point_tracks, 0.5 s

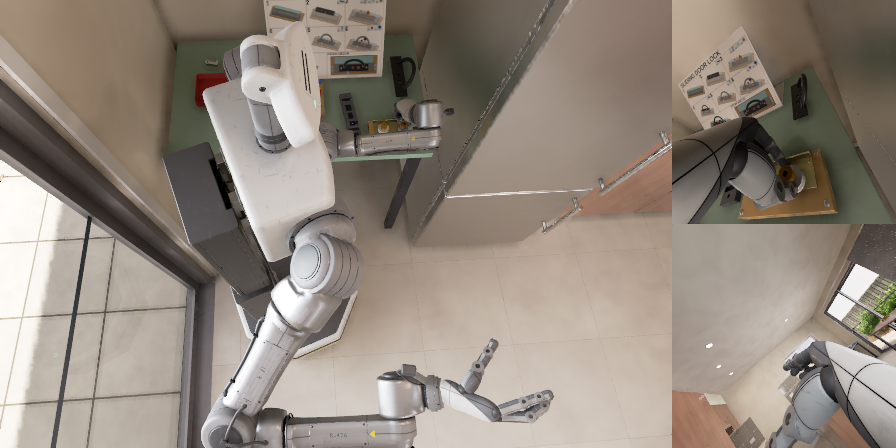R 335 269 756, 79 -60 11, 53 59 -61, 104, tips 9 -10 133, 25 112 135, 7 113 135, -11 113 131. L 242 -350 1435, -2 36 93, 41 85 -32, 10, tips 16 -33 135, 16 -70 136, 7 -47 80, -11 -44 71. Base. Camera 1263, 2 -36 -93
0: (467.1, 410.7, 0.743)
1: (490.9, 342.8, 0.794)
2: (544.6, 397.0, 0.719)
3: (0.009, -0.010, 0.133)
4: (0.025, 0.112, 0.135)
5: (0.007, 0.113, 0.135)
6: (-0.011, 0.113, 0.131)
10: (410.6, 101.1, 1.323)
11: (406.0, 126.3, 1.430)
12: (402.0, 119.6, 1.440)
13: (0.016, -0.033, 0.135)
14: (0.016, -0.070, 0.136)
15: (0.007, -0.047, 0.080)
16: (-0.011, -0.044, 0.071)
base: (0.000, 0.000, 0.000)

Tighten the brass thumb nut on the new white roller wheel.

0: (466.8, 410.7, 0.743)
1: (490.7, 342.7, 0.794)
2: (544.4, 396.9, 0.718)
10: (410.9, 100.9, 1.324)
11: (403.4, 125.0, 1.432)
12: (404.7, 120.4, 1.439)
13: (0.018, -0.053, 0.128)
14: (0.020, -0.048, 0.128)
15: (0.007, -0.047, 0.074)
16: (-0.011, -0.044, 0.065)
